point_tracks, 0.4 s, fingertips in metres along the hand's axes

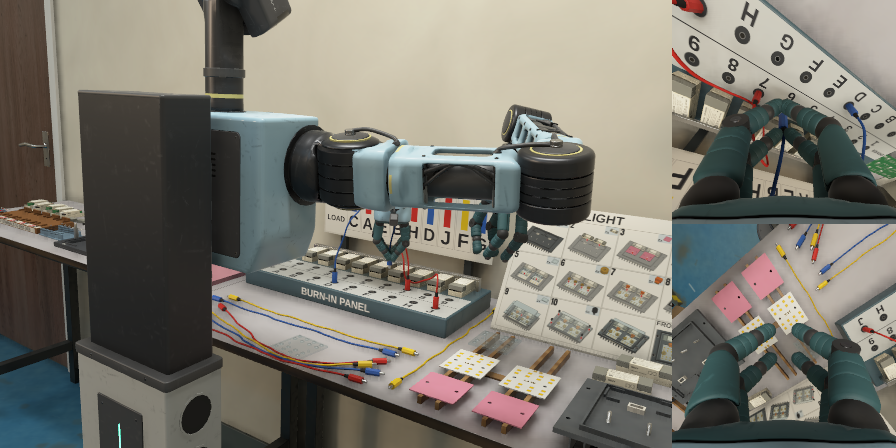R 275 46 1082, -23 96 14, -33 -21 92, 16, tips 19 -16 131, 19 16 131, -19 16 131, -19 -16 131. L 125 64 1415, -3 92 39, -100 -5 6, 0, tips 19 2 131, 19 -7 133, -19 -9 131, -19 7 132. Base. Camera 504, 3 -98 -22
0: (509.3, 183.0, 1.065)
1: (496.7, 251.7, 1.066)
2: (485.3, 246.6, 1.098)
3 thumb: (0.019, -0.016, 0.131)
4 index: (0.019, 0.016, 0.131)
5 middle: (-0.019, 0.016, 0.131)
6 ring: (-0.019, -0.016, 0.131)
10: (392.2, 202.1, 1.368)
11: (384.6, 250.4, 1.415)
12: (393.3, 250.8, 1.414)
13 thumb: (0.019, 0.002, 0.131)
14 index: (0.019, -0.007, 0.133)
15 middle: (-0.019, -0.009, 0.131)
16 ring: (-0.019, 0.007, 0.132)
base: (0.000, 0.000, 0.000)

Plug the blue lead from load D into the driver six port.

0: (509.3, 183.0, 1.065)
1: (496.7, 251.6, 1.066)
2: (485.3, 246.6, 1.098)
4 index: (0.019, 0.016, 0.132)
10: (391.2, 216.5, 1.392)
11: (383.7, 263.9, 1.438)
12: (392.2, 264.4, 1.437)
13 thumb: (0.019, -0.024, 0.114)
14 index: (0.019, 0.033, 0.102)
15 middle: (-0.019, 0.028, 0.105)
16 ring: (-0.019, -0.030, 0.103)
